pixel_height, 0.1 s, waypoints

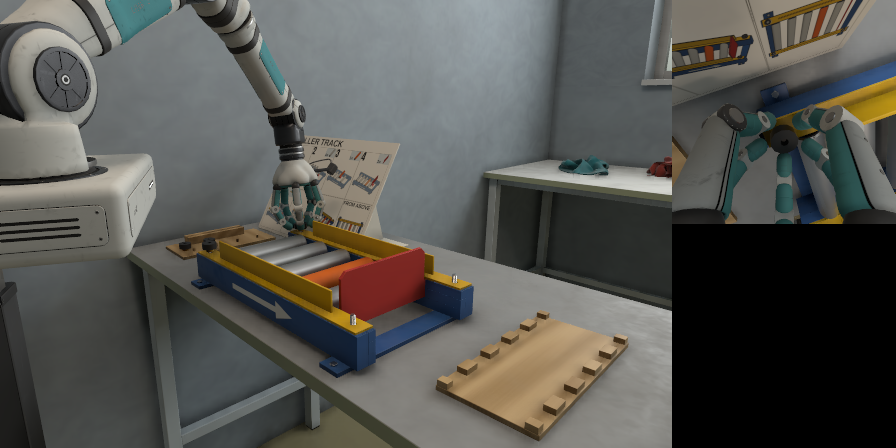R -90 292 1124, 10 99 -12, -51 -5 -86, 39, tips 0 -28 147, 26 -8 146, 17 23 147, -16 22 146, -26 -8 146. Base. Camera 378, 0 26 97, 100 2 0

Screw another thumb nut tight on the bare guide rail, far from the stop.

R299221087499493501501t500500500i500500500m500500501r500501501l499500500 B500500500
